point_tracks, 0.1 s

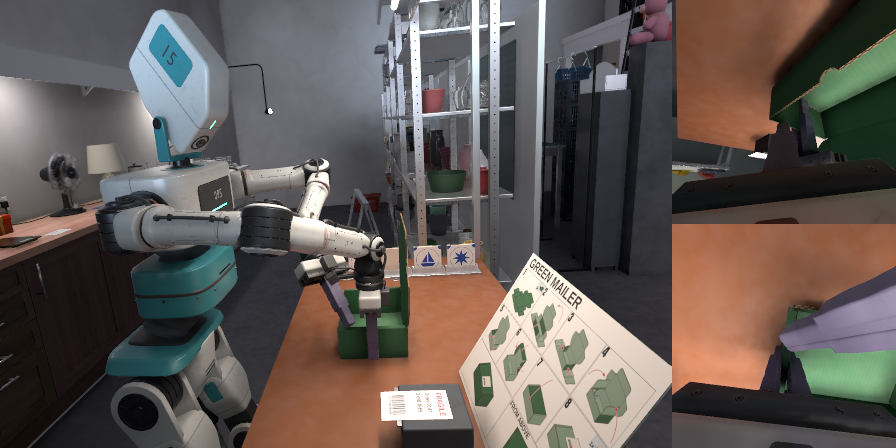R 89 303 1023, 7 97 24, 8 -24 97, 10. L 29 228 1015, 44 80 -40, 77 -11 63, 0. Base. Camera 552, -8 -97 -23
0: (369.7, 303.9, 0.995)
1: (372.4, 354.0, 1.009)
2: (372.4, 347.5, 1.037)
10: (325.1, 276.4, 1.063)
11: (350.5, 318.8, 1.021)
12: (344.1, 321.0, 1.009)
base: (0.000, 0.000, 0.000)

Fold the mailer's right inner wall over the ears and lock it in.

0: (369.3, 303.7, 0.995)
1: (372.4, 353.9, 1.009)
2: (372.4, 347.6, 1.037)
10: (326.1, 282.7, 1.065)
11: (350.8, 325.9, 1.026)
12: (344.5, 328.1, 1.013)
